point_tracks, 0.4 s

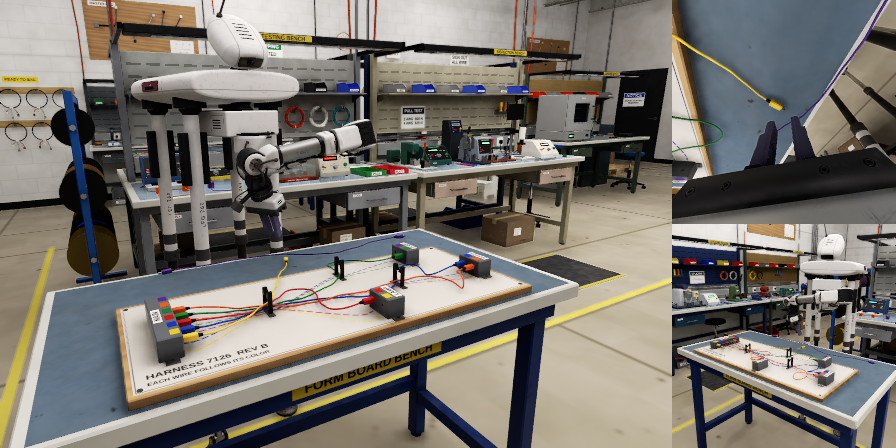R -180 24 1276, 19 84 51, -85 -11 51, 21. Base. Camera 437, -1 -97 -25
0: (261.5, 195.0, 1.215)
1: (278.5, 232.0, 1.266)
2: (267.6, 230.3, 1.287)
base: (0.000, 0.000, 0.000)

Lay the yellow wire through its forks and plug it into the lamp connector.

0: (261.8, 199.7, 1.218)
1: (278.7, 236.4, 1.269)
2: (267.8, 234.5, 1.290)
